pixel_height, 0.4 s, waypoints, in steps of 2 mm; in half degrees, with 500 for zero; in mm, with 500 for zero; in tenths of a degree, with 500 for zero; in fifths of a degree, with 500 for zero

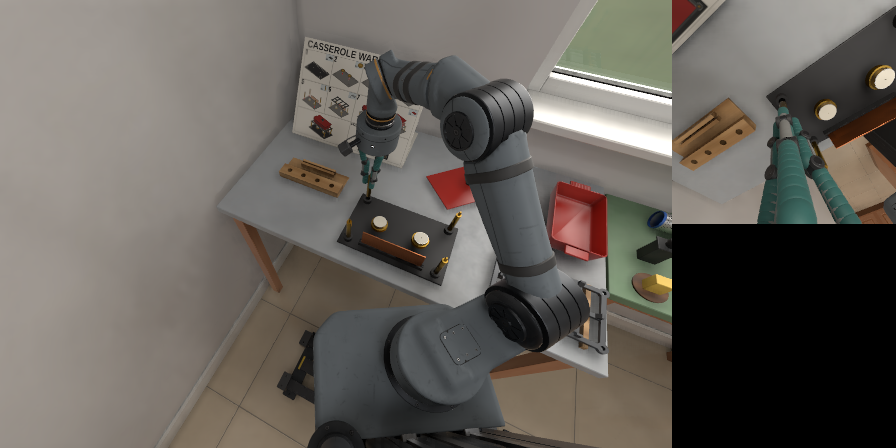R 96 613 525, 0 100 -1, 95 0 -30, 13. Base. Head -4 58. Camera 1518, 0 85 53, 100 0 0

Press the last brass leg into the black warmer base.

R369180452500500500487 B500500500 E496500
